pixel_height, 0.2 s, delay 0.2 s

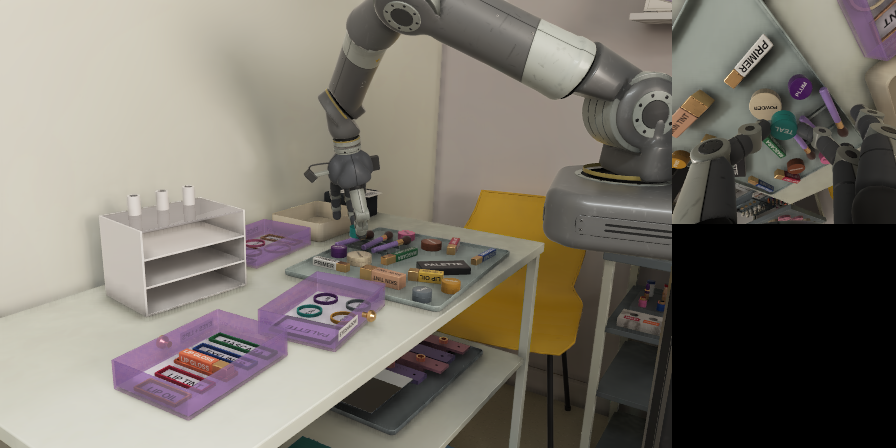R 55 372 1357, 15 98 14, -20 -11 97, 33, tips 0 -29 175, 30 95 176, 0 27 177, -30 94 176. Base. Camera 460, 0 26 96, 100 -1 0

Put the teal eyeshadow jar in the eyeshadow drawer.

R350229090502436501485t500508498i500500500m500490497r500500500 B500500500
